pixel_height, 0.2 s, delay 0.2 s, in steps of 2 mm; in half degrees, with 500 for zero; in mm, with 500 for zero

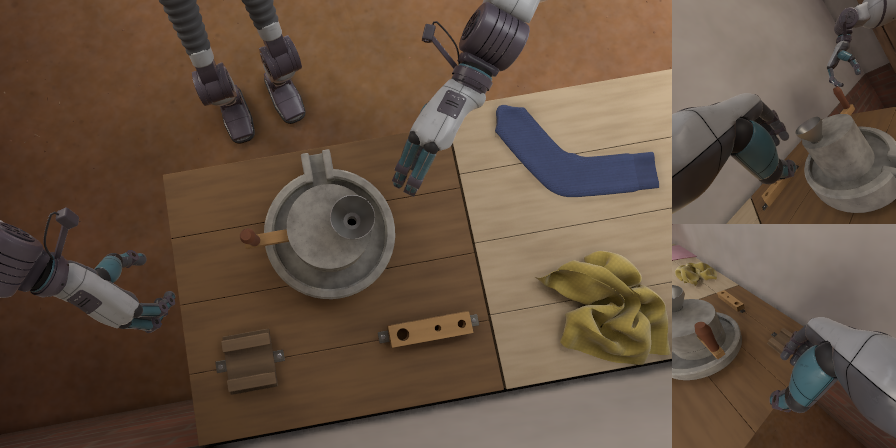R -330 920 33, 24 93 29, 54 12 -83, 62, tips 21 16 153, 30 99 154, 6 99 154. L 126 889 222, -25 82 -52, 40 58 71, 39, tips 22 -28 153, 30 -87 155, 6 -87 154. Camera 1881, 0 99 14, 100 0 0

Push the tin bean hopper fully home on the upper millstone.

R150280481500500500501t500500500i500500500m500500500 L436162497500500500501t500500500i500500499m500500500
